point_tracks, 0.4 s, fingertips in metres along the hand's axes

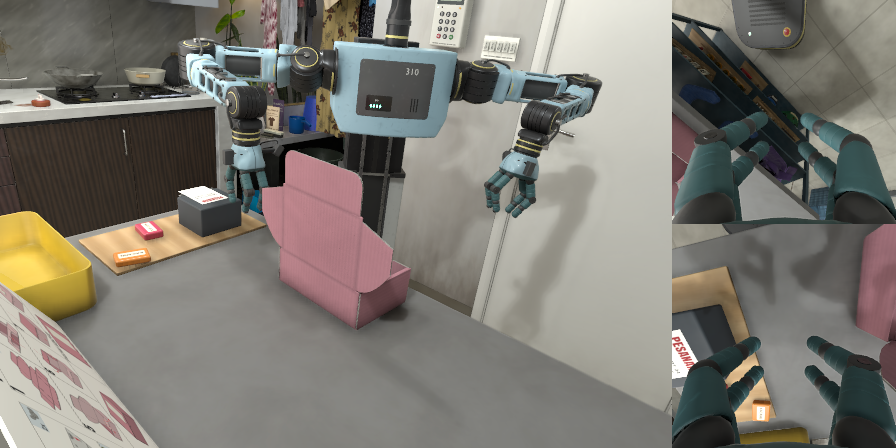R -205 -53 1029, -8 91 40, 61 37 -71, 47, tips 18 -32 131, 19 32 131, -19 32 131, -19 -31 131. L 406 -41 1092, -28 91 30, 96 24 16, 33, tips 18 25 131, 19 -25 131, -19 -25 131, -19 24 131. Base. Camera 1334, 8 -91 -40
0: (245.4, 148.3, 0.981)
1: (238.7, 195.0, 1.053)
2: (252.4, 204.7, 1.005)
3 thumb: (0.018, -0.032, 0.131)
4 index: (0.019, 0.032, 0.131)
5 middle: (-0.019, 0.032, 0.131)
6 ring: (-0.019, -0.031, 0.131)
10: (522.3, 158.8, 1.056)
11: (512.3, 208.8, 1.096)
12: (492.5, 203.5, 1.087)
13 thumb: (0.018, 0.025, 0.131)
14 index: (0.019, -0.025, 0.131)
15 middle: (-0.019, -0.025, 0.131)
16 ring: (-0.019, 0.024, 0.131)
base: (0.000, 0.000, 0.000)

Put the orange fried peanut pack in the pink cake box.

0: (183.1, 149.5, 0.933)
1: (181.3, 198.1, 1.006)
2: (191.0, 208.8, 0.957)
10: (522.4, 159.0, 1.055)
11: (512.5, 209.1, 1.095)
12: (492.6, 203.7, 1.086)
15 middle: (-0.019, -0.025, 0.132)
16 ring: (-0.019, 0.025, 0.131)
